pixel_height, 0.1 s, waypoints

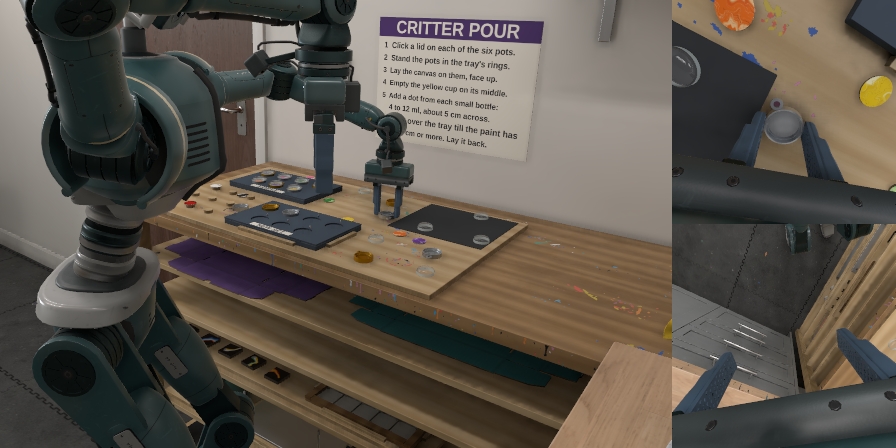R -14 199 760, 0 100 0, -5 0 100, 110. L 135 468 1409, -1 100 0, -92 0 39, 40. Base. Camera 500, 1 34 94, 100 -2 0

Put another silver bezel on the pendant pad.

R321169302 L383203053500481500496 B500500500
